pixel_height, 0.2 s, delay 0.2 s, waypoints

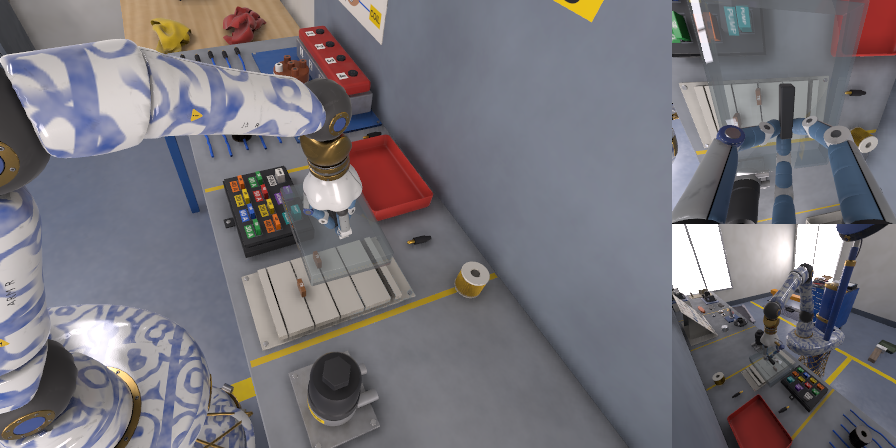R 28 529 434, 13 99 10, 98 -11 -17, 9, tips 0 -11 145, 12 9 146, -10 5 145. Camera 677, 4 77 63, 100 -5 0

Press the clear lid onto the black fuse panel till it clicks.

R295194149501500501525t500529479i462477464m536481466
